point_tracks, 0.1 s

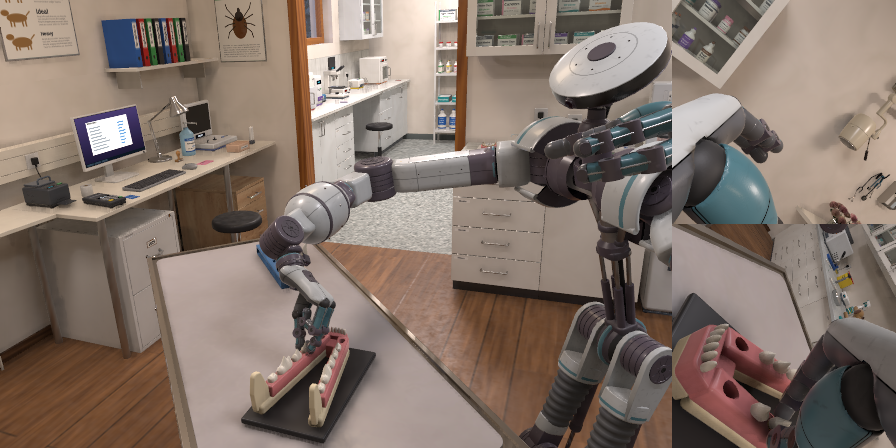R -66 263 1243, -19 98 -11, 78 8 -62, 0, tips 22 44 153, 24 71 155, 9 56 79. L 256 -77 605, -96 21 19, 16 -17 97, 119, tips 21 14 152, 30 -130 154, 6 -130 154. Base. Camera 740, -5 -94 -33
0: (315.6, 288.5, 1.255)
1: (301.8, 341.3, 1.249)
2: (308.5, 343.3, 1.236)
3: (0.022, 0.044, 0.153)
4: (0.024, 0.071, 0.155)
5: (0.009, 0.056, 0.079)
10: (694.8, 123.4, 0.582)
11: (559.0, 148.3, 0.672)
12: (592.8, 154.0, 0.537)
13: (0.021, 0.014, 0.152)
14: (0.030, -0.130, 0.154)
15: (0.006, -0.130, 0.154)
base: (0.000, 0.000, 0.000)

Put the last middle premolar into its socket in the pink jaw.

0: (314.9, 288.0, 1.253)
1: (301.7, 341.0, 1.249)
2: (308.7, 343.0, 1.236)
3: (0.022, 0.046, 0.152)
4: (0.024, 0.068, 0.154)
10: (694.9, 123.4, 0.582)
11: (559.1, 148.3, 0.672)
12: (592.9, 154.0, 0.537)
